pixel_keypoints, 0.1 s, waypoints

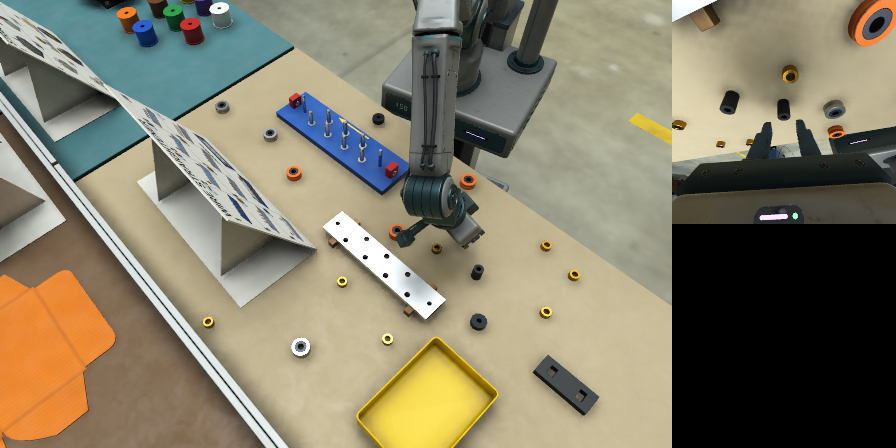R 255 10 973, 48 25 84, -51 -71 49, 34. Base. Camera 883, -4 -55 -83

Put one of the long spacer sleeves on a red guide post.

R610490518 B500500500
